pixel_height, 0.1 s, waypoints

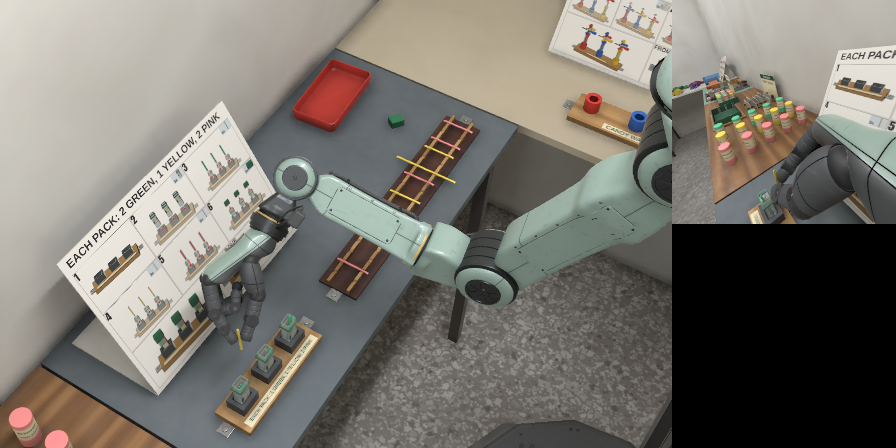R -147 1306 821, 13 68 -72, -99 2 -16, 0, tips 20 45 148, 22 67 149, 8 53 83, -14 50 74. Base. Camera 1449, 0 78 62, 100 -1 0

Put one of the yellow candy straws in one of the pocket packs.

R234335144498502498500t500500500i500500500m500500500r500499501 B500500500
